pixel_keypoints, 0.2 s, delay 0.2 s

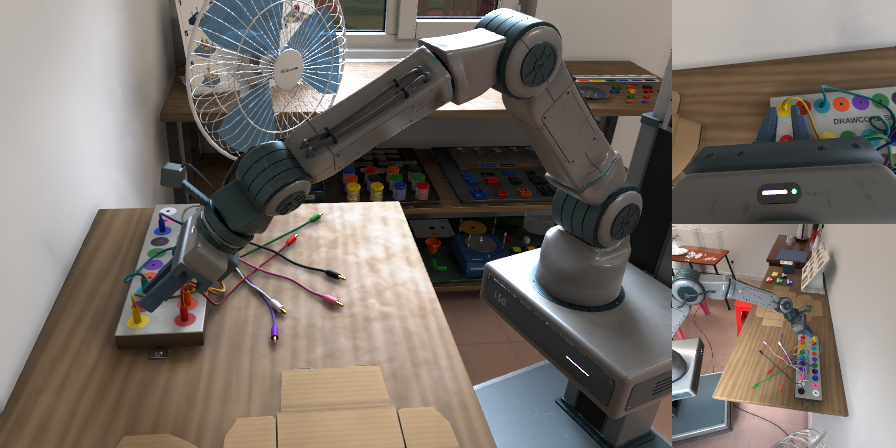R -232 90 792, -72 64 28, -10 -49 87, 19. Camera 545, 2 -87 -50

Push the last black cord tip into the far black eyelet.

R407420519382552536390533537
